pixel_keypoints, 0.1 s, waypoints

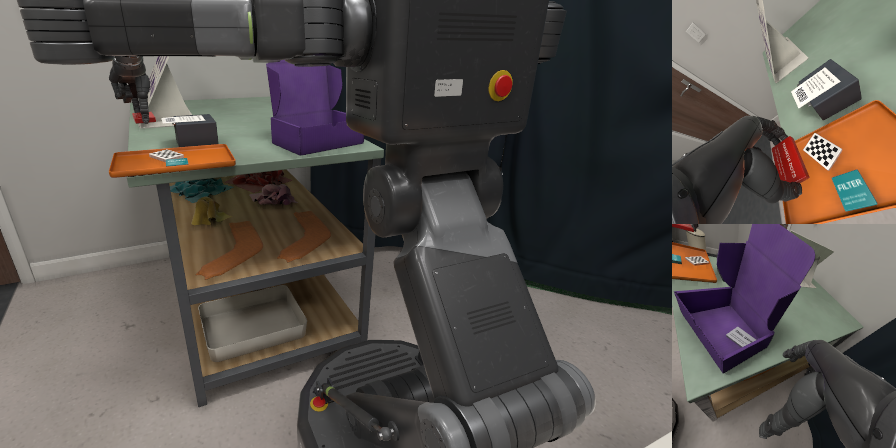R 161 -431 1267, -11 96 27, -89 -22 40, 96, tips 15 -12 123, 24 104 125, 6 107 125, -10 40 66, -21 39 59. L -467 -266 967, -2 89 45, 50 40 -77, 64, tips 14 -7 125, 24 -86 126, 6 -86 125, -10 -43 56, -22 -41 51. Base. Camera 1148, 2 -90 -44

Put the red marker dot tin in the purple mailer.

R555237501566299500532295500t500501500i500501499r500500500l500500500 L326254518337336521332329511t502463493i499519498m500519497r500500500l500500500 B500500500
